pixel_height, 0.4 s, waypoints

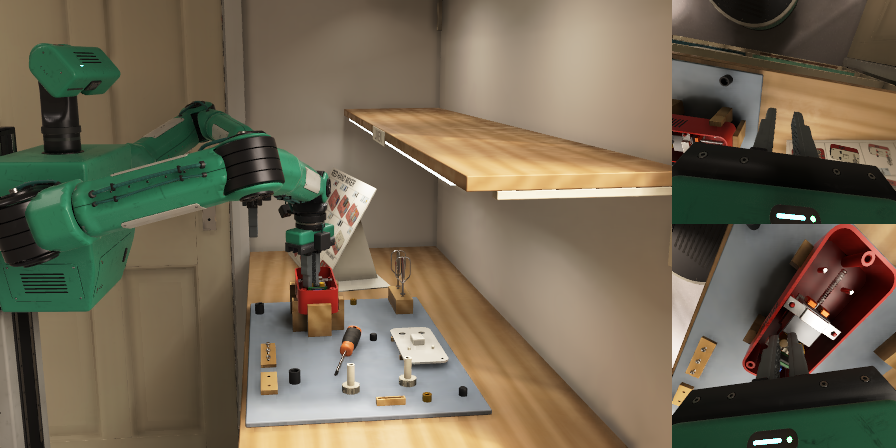R -59 466 1573, -1 100 1, 64 -1 77, 11. L -205 399 1777, -1 100 0, -9 0 100, 20. Base. Camera 577, 0 21 98, 100 1 0

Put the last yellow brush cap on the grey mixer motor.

R310283104500500500489 L253230178 B500500500
